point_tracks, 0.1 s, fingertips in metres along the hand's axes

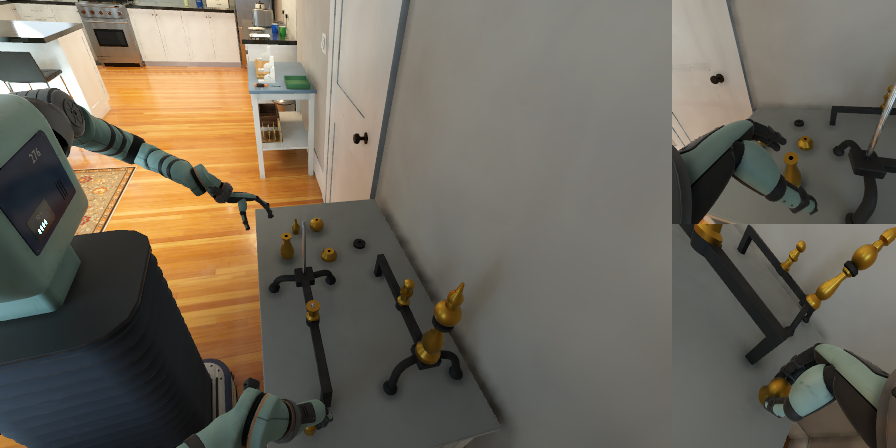R -54 417 631, -6 76 64, 93 -19 31, 20, tips 13 21 104, 17 54 106, 3 54 105. L -236 -11 926, 42 89 18, -68 44 -59, 73, tips 13 3 105, 18 -82 106, 3 -82 106. Base. Camera 1552, 6 -76 -64
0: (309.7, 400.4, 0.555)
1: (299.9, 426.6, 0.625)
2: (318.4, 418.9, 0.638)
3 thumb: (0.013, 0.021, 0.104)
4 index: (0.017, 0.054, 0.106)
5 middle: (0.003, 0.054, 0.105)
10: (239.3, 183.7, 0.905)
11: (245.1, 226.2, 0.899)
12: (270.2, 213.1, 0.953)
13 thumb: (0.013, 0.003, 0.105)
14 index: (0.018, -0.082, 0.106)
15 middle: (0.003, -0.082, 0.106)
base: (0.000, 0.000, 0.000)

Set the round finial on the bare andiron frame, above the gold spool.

0: (295.8, 388.3, 0.532)
1: (291.2, 416.4, 0.603)
2: (302.8, 409.5, 0.614)
3 thumb: (0.014, 0.033, 0.102)
4 index: (0.017, 0.046, 0.103)
5 middle: (0.004, 0.050, 0.103)
10: (239.1, 183.6, 0.904)
11: (244.9, 226.2, 0.898)
12: (270.0, 213.1, 0.952)
13 thumb: (0.013, 0.004, 0.105)
